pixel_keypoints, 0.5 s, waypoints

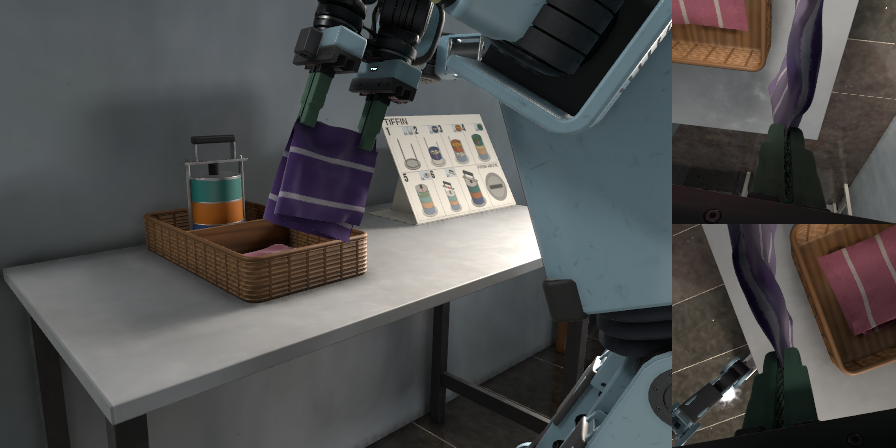R 44 -126 831, -31 95 4, -52 -20 83, 3. L -41 -152 768, -31 95 3, 53 20 -83, 3. Base. Camera 304, 0 -98 -22

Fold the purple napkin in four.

R548276524508369506500367513 L501202540455297526452297522 B500500500
